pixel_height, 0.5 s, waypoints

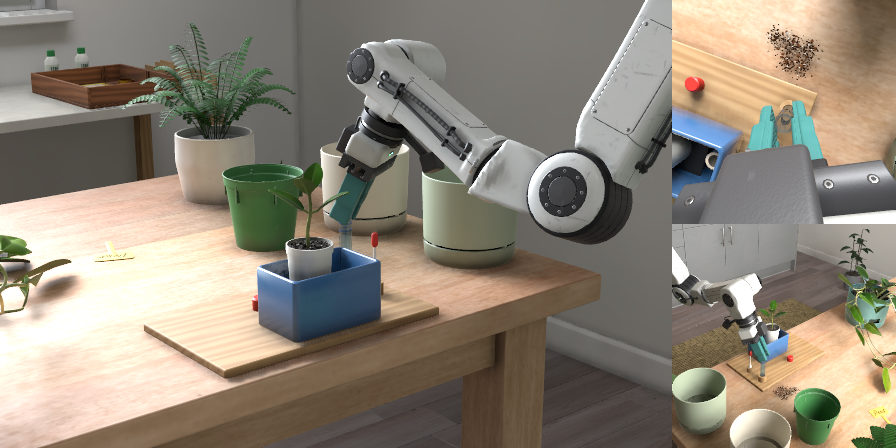R 8 414 1520, -39 91 16, 38 0 93, 19. Camera 532, 0 27 96, 100 1 0

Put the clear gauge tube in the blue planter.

R344189149499497500482
